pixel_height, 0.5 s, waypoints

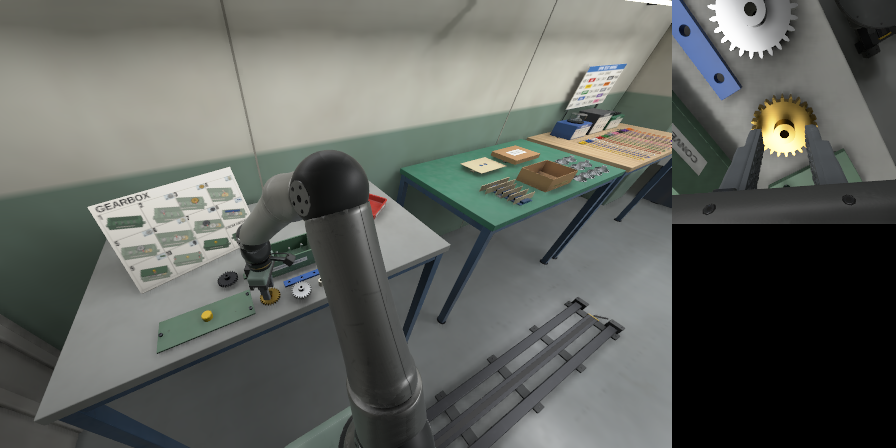R -210 614 445, 0 100 0, 1 0 -100, 36. Base. Camera 651, 0 62 78, 100 0 0

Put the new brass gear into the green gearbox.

R268291025500501500464
